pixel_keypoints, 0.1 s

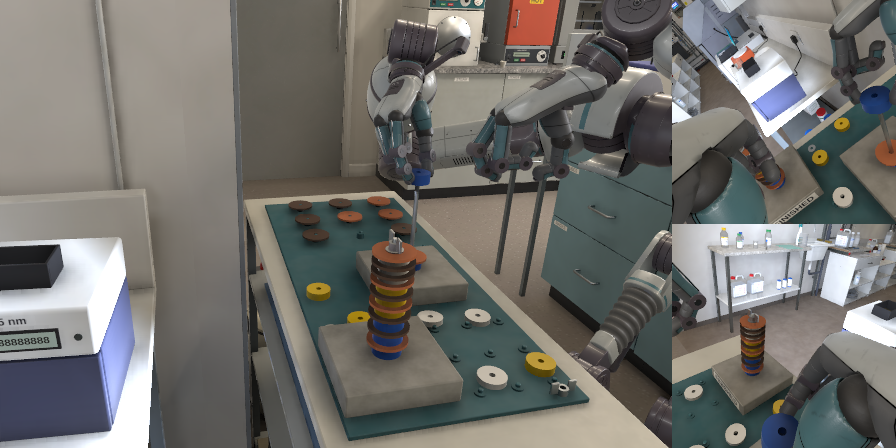R 137 -92 951, 27 96 8, -68 25 -69, 20, tips 22 29 153, 23 84 155, 9 54 85. L 259 -60 793, -3 92 39, 99 -3 13, 28, tips 25 -25 133, 25 -92 135, 8 -55 93. Camera 506, 3 -92 -39

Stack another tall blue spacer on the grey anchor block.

R558347515581446509573451520t500504499i500495499m500500500 L692310500696436501661437500t500500500i500500500m500500499
